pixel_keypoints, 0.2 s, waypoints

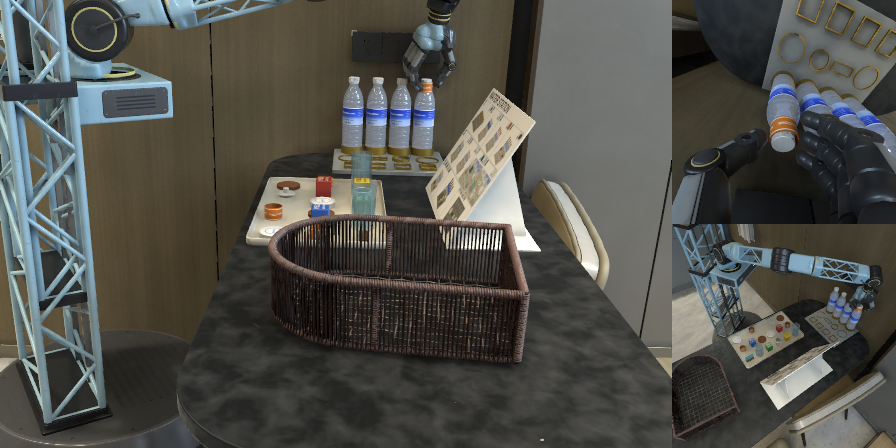R 263 -419 2092, -12 81 58, -97 5 -26, 43, tips 0 -34 176, 30 31 178, 0 32 179, -30 31 178. Base. Camera 523, 2 -94 -33

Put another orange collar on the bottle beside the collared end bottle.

R598218495598278495581278496t500499500i500500500m500499499r500500500 B500500500
